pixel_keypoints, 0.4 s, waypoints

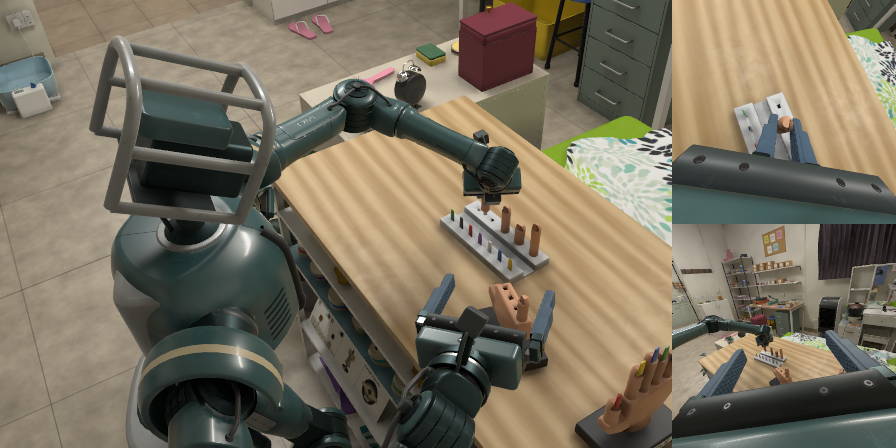R 190 83 843, 44 -58 69, 88 13 -46, 110. L 322 -67 1519, 11 19 98, 99 -4 -10, 18. Base. Camera 1878, -10 -74 -66

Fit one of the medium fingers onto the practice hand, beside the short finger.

R626710500607589500714617500 L637441461661473448653467454 B500500500
